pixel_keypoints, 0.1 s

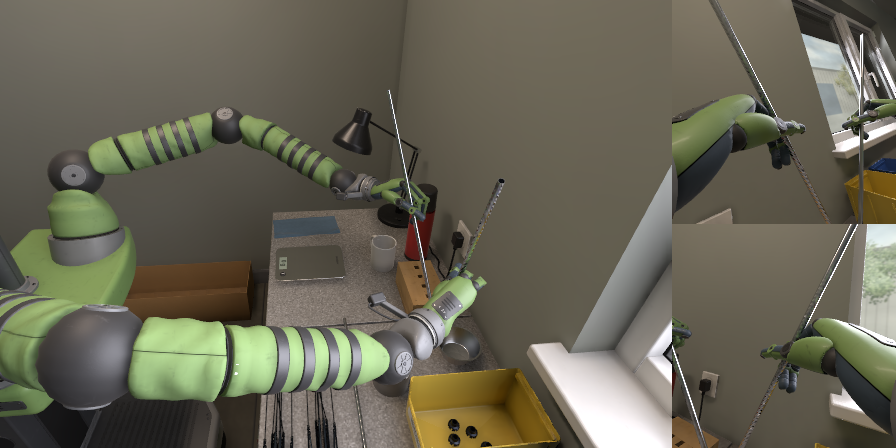R 246 130 742, 48 7 88, 66 -68 -30, 0, tips 55 67 136, 17 27 119, 5 28 118. L 203 -3 912, 59 76 -27, -55 62 56, 0, tips 53 -70 136, 18 -27 121, 5 -28 118. Camera 811, 1 -83 -55

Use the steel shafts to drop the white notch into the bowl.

R632620489640615489648606489t491514496i499498499m500500500 L567449492597509492602502492t491482492i498504497m500499500
